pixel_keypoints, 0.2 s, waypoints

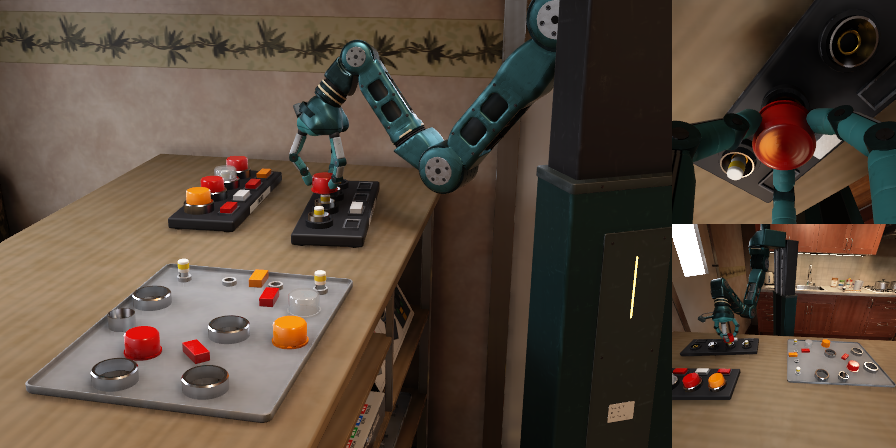R -24 -91 1781, 1 95 31, 100 -2 5, 42, tips 0 -28 152, 25 14 152, -27 16 152. Base. Camera 1405, -1 -95 -31

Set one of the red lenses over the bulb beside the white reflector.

R494351499477438501501440502t500511496i487491494m513492495 B500500500
